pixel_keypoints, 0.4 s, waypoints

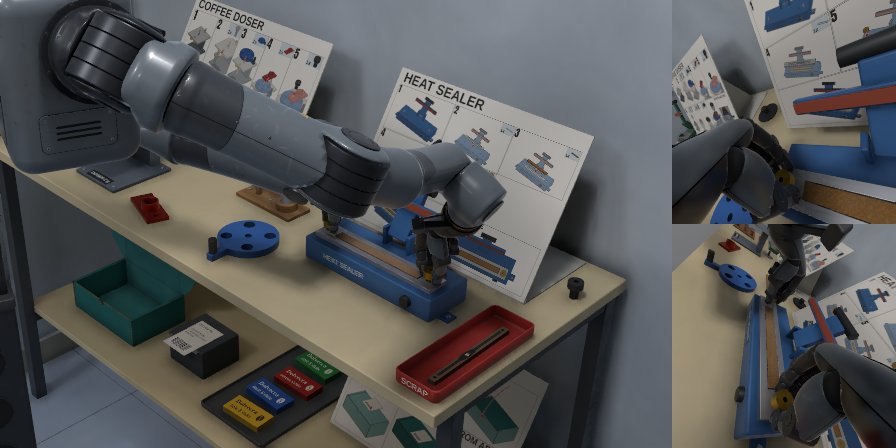R 159 81 1733, -1 88 48, -28 -47 84, 16, tips 16 31 123, 25 65 124, 6 62 123, -13 40 58. L -6 -6 1871, -1 87 49, -2 49 -87, 16, tips 19 -31 123, 25 -62 123, 6 -64 124, -13 -41 58. Base. Camera 1001, 2 -87 -50

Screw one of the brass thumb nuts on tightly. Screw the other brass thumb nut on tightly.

R599474500593575504595566497t503517494i499492498m500494498r500501499 L494401500490497504497489495t498484495i500505498m500509497r500500499 B500500500
